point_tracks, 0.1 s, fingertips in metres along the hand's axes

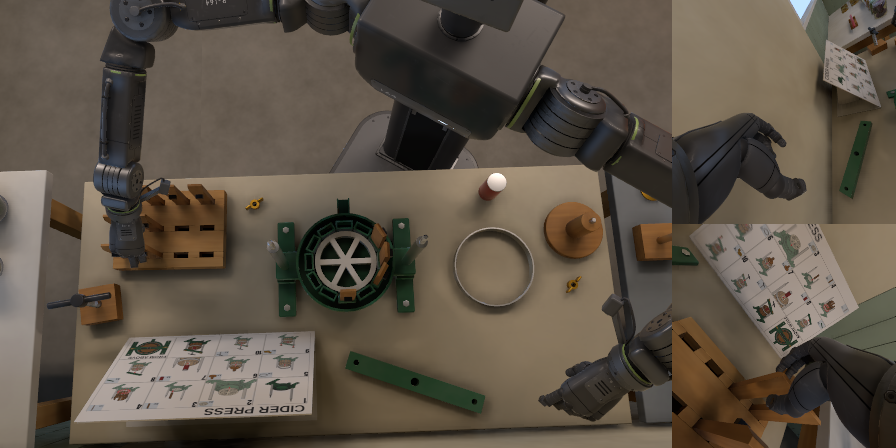R -410 47 1195, -21 22 95, 10 98 -20, 28, tips 13 19 105, 20 60 106, 5 59 105, -9 33 55, -18 33 50. L 338 247 874, -8 27 96, 76 -60 24, 32, tips 13 -9 104, 13 -70 106, 5 -36 62, -9 -34 56, -18 -32 50. Base. Camera 2048, 0 -21 -98
0: (130.6, 234.2, 1.081)
1: (137.8, 234.3, 1.200)
2: (138.4, 257.0, 1.191)
3 thumb: (0.013, 0.019, 0.105)
4 index: (0.020, 0.060, 0.106)
5 middle: (0.005, 0.059, 0.105)
6 ring: (-0.009, 0.033, 0.055)
7 little: (-0.018, 0.033, 0.050)
10: (598.4, 385.1, 0.759)
11: (568.4, 373.9, 0.880)
12: (545.6, 396.6, 0.868)
13 thumb: (0.013, -0.009, 0.104)
14 index: (0.013, -0.070, 0.106)
15 middle: (0.005, -0.036, 0.062)
16 ring: (-0.009, -0.034, 0.056)
17 little: (-0.018, -0.032, 0.050)
base: (0.000, 0.000, 0.000)

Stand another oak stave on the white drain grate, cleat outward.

0: (132.2, 235.1, 1.090)
1: (139.1, 235.1, 1.209)
2: (139.7, 257.6, 1.199)
5 middle: (0.005, 0.059, 0.106)
10: (598.4, 385.1, 0.759)
11: (568.4, 373.8, 0.880)
12: (545.5, 396.7, 0.868)
13 thumb: (0.013, -0.009, 0.105)
15 middle: (0.005, -0.037, 0.062)
16 ring: (-0.009, -0.034, 0.055)
